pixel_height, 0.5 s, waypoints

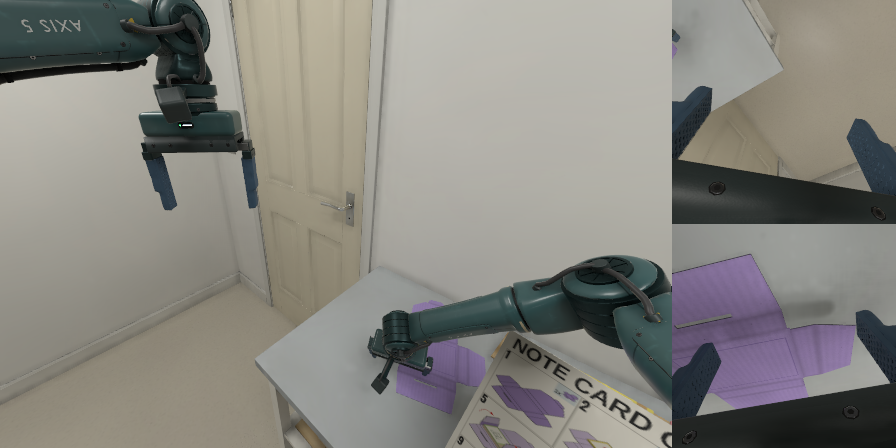R 153 588 433, 17 91 38, -92 1 40, 110. L -185 145 371, 0 100 0, -100 0 -6, 110. Base. Camera 627, 0 45 89, 100 0 0

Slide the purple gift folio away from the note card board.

R395367013500500501500 L210199482 B500500500
